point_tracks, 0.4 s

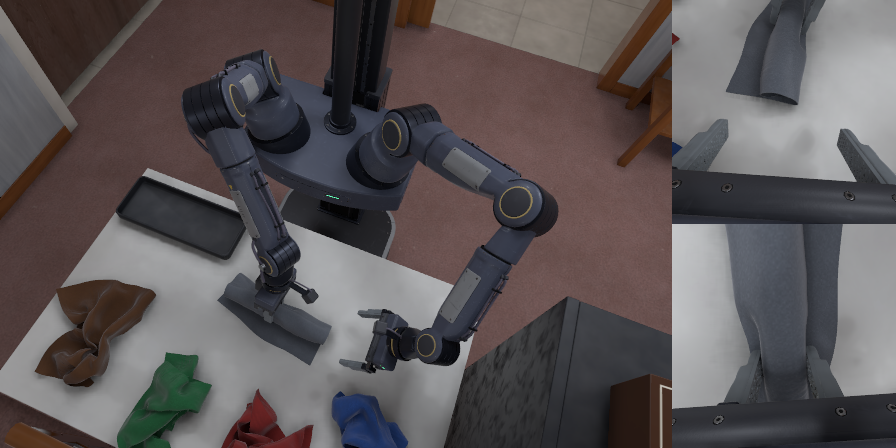R -148 204 1144, -14 63 76, -42 66 -62, 41. L 43 260 1093, -69 9 72, 36 -81 45, 110. Base. Camera 1940, 5 -47 -88
0: (275.4, 281.4, 1.053)
1: (279.2, 298.8, 1.163)
2: (266.6, 318.4, 1.125)
10: (395.1, 341.6, 1.007)
11: (363.6, 311.5, 1.123)
12: (344.0, 364.0, 1.064)
base: (0.000, 0.000, 0.000)

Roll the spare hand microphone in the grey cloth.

0: (269.9, 288.4, 1.036)
1: (278.1, 298.7, 1.152)
2: (267.3, 317.3, 1.127)
